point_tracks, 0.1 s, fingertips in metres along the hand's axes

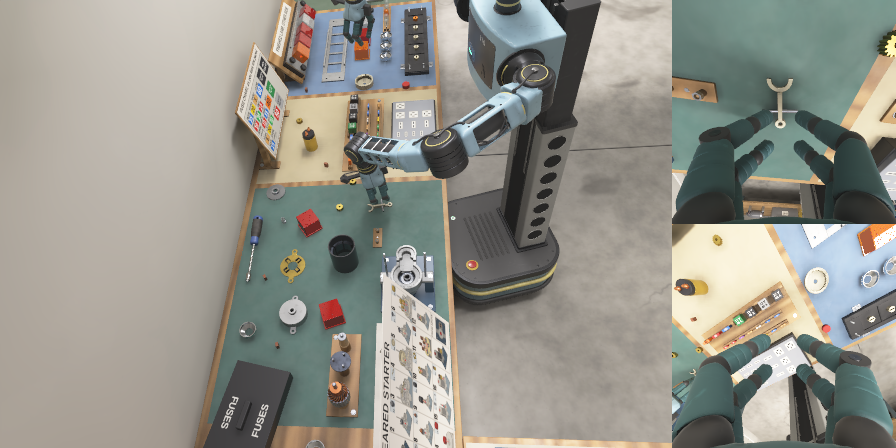R 78 -607 1734, 15 58 80, 57 -71 41, 26, tips 19 -21 131, 19 21 131, -19 21 131, -19 -21 131. L 137 -92 1651, 32 54 78, -8 -80 59, 21, tips 19 19 131, 19 -19 131, -19 -19 131, -19 19 131. Base. Camera 2124, -16 -58 -80
0: (354.4, 2.3, 1.638)
1: (355.1, 40.1, 1.724)
2: (362.9, 32.1, 1.743)
3 thumb: (0.019, -0.021, 0.131)
4 index: (0.019, 0.021, 0.131)
5 middle: (-0.019, 0.021, 0.131)
6 ring: (-0.019, -0.021, 0.131)
10: (368.5, 169.1, 1.558)
11: (378.4, 188.1, 1.664)
12: (380.1, 198.3, 1.639)
13 thumb: (0.019, 0.019, 0.131)
14 index: (0.019, -0.019, 0.131)
15 middle: (-0.019, -0.019, 0.131)
16 ring: (-0.019, 0.019, 0.131)
base: (0.000, 0.000, 0.000)

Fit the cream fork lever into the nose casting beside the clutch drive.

0: (354.5, 2.5, 1.638)
1: (355.2, 40.3, 1.725)
2: (363.0, 32.3, 1.743)
4 index: (0.019, 0.021, 0.132)
5 middle: (-0.019, 0.022, 0.132)
6 ring: (-0.019, -0.022, 0.131)
10: (368.7, 170.2, 1.560)
11: (378.5, 189.0, 1.665)
12: (380.3, 199.4, 1.641)
